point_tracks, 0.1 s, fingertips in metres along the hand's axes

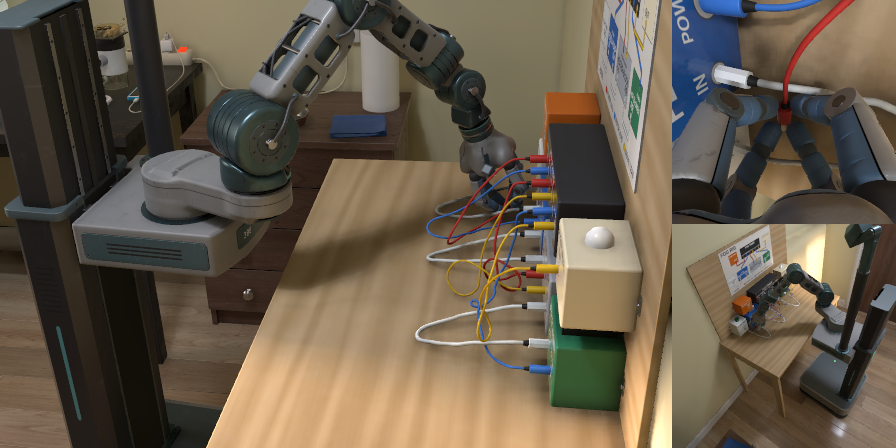R 328 -45 1638, 42 76 50, -61 -18 78, 17, tips 0 -19 159, 21 0 160, 0 17 158, -17 0 158. Base. Camera 1551, -5 -88 -47
0: (484.8, 149.7, 1.578)
1: (512.8, 201.3, 1.624)
2: (498.0, 198.2, 1.653)
3 thumb: (0.000, -0.019, 0.159)
4 index: (0.021, 0.000, 0.160)
5 middle: (0.000, 0.017, 0.158)
6 ring: (-0.017, 0.000, 0.158)
base: (0.000, 0.000, 0.000)

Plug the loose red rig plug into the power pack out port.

0: (484.9, 149.8, 1.578)
1: (509.4, 200.6, 1.631)
2: (501.5, 199.0, 1.646)
3 thumb: (0.000, 0.001, 0.147)
4 index: (-0.008, 0.000, 0.141)
5 middle: (0.000, -0.011, 0.141)
6 ring: (0.010, 0.000, 0.141)
